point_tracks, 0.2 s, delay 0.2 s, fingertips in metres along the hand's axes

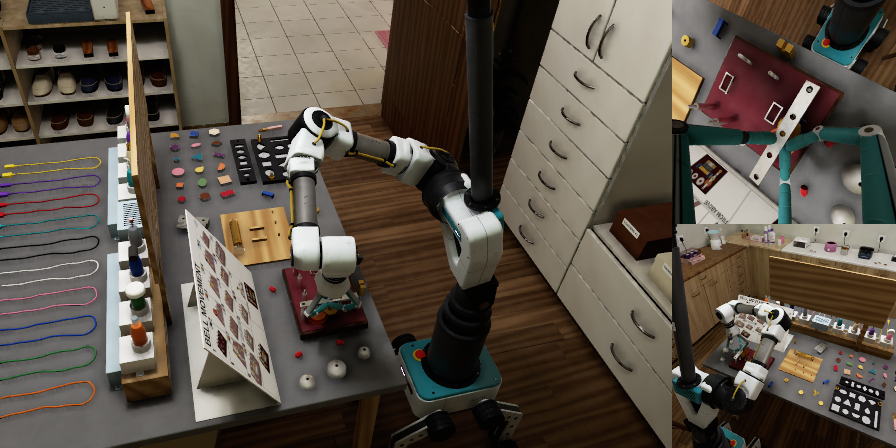R -24 212 1506, -10 51 86, 24 85 -47, 9, tips 0 -17 166, 5 7 163, -6 5 165. Base. Camera 1228, 6 -74 -67
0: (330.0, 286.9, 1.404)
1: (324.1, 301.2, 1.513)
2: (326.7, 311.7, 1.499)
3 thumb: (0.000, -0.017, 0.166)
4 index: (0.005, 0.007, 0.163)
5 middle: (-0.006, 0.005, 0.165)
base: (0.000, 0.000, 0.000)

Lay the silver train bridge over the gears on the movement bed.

0: (329.6, 289.9, 1.411)
1: (324.3, 305.7, 1.518)
2: (326.1, 312.8, 1.509)
3 thumb: (0.000, -0.008, 0.162)
4 index: (0.002, 0.001, 0.161)
5 middle: (-0.001, 0.000, 0.161)
